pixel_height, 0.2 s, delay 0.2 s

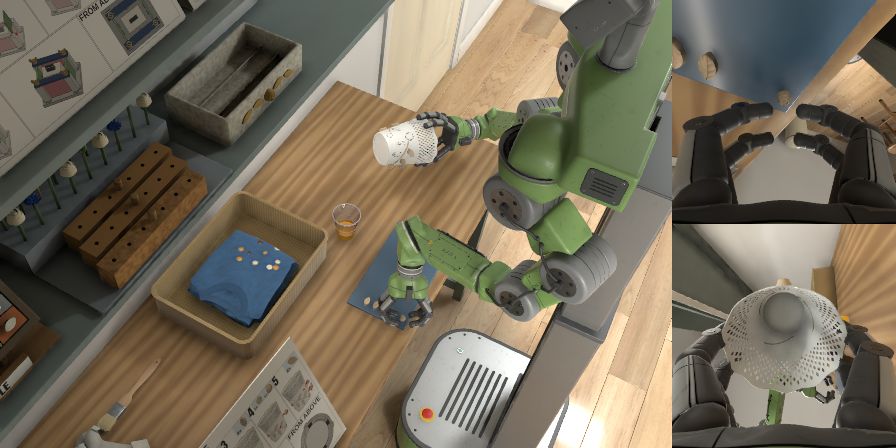R 273 1445 1432, -89 -14 -43, -8 98 -16, 112, tips 18 -65 147, 18 64 147, -18 64 147, -18 -62 147. L 215 1579 944, -1 94 -34, 100 0 -4, 22, tips 18 19 130, 18 -19 131, -18 -19 130, -18 19 131. Base. Camera 1606, 2 78 62, 100 -3 0

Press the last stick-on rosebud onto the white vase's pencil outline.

R419140162500500500485t500526503i502458501m502456501r502536501 L402323016500500500501t500500500i500500500m500501500r500500500 B500500500
